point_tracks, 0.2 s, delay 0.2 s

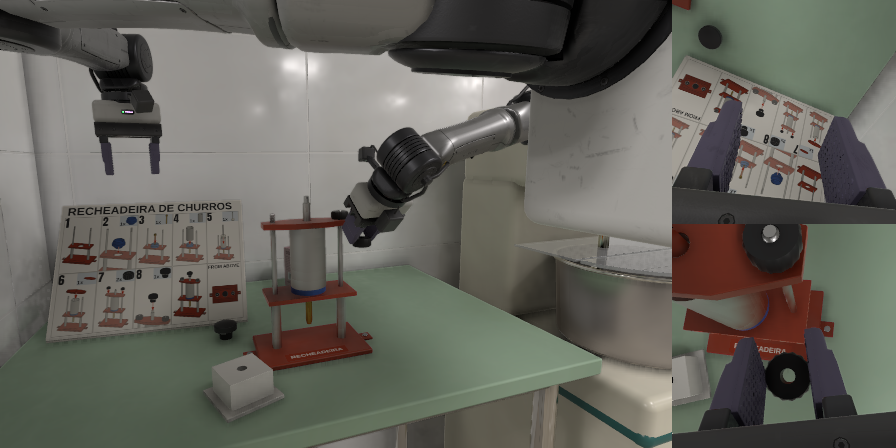R 42 12 697, -38 61 69, 83 -10 55, 30. L -340 -95 649, 2 99 15, -88 9 -47, 56. Base. Camera 1174, -1 -99 -15
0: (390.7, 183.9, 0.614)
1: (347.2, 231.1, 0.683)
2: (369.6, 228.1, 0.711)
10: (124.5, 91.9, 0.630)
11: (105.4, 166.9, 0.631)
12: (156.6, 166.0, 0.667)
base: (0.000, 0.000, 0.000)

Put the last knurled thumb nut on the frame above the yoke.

0: (343.6, 150.2, 0.602)
1: (299.0, 202.6, 0.658)
2: (317.7, 200.6, 0.689)
10: (124.5, 91.8, 0.630)
11: (105.4, 166.9, 0.631)
12: (156.6, 166.0, 0.666)
